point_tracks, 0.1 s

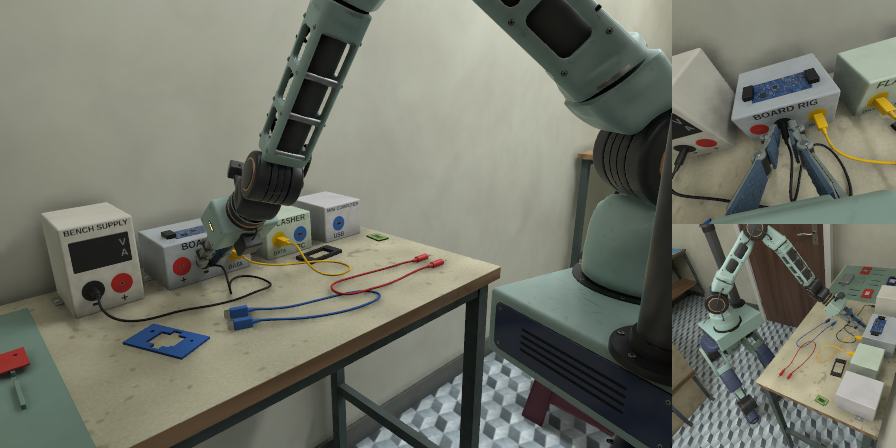R -224 57 838, -49 42 76, 76 -21 61, 17. Camera 340, -4 -96 -28
0: (231.9, 227.1, 0.747)
1: (200.3, 257.3, 0.827)
2: (219.7, 252.0, 0.850)

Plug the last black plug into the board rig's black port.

0: (232.1, 227.5, 0.747)
1: (198.7, 258.0, 0.825)
2: (221.3, 251.8, 0.852)
